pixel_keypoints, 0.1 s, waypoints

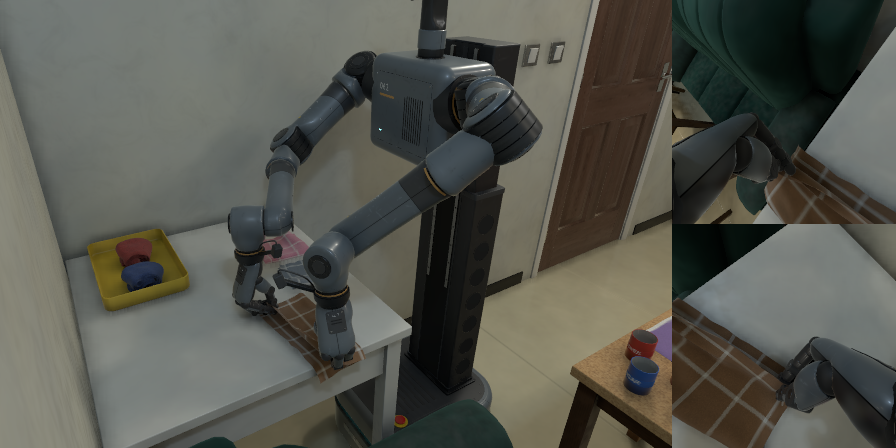R -147 192 1113, 51 57 64, -65 75 -15, 0, tips 15 42 123, 24 49 124, 6 50 126, -13 47 121. L -19 251 954, -8 53 85, -25 -83 50, 0, tips 10 -54 119, 23 -37 119, 6 -60 130, -13 -48 120. Base. Camera 1477, 0 -89 -46

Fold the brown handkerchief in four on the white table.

R401582508437615507431625507t508537479i498477488m500486492r500500500 L492654508486675508490694505t512475485i499509495m500522488r500500500 B500500500
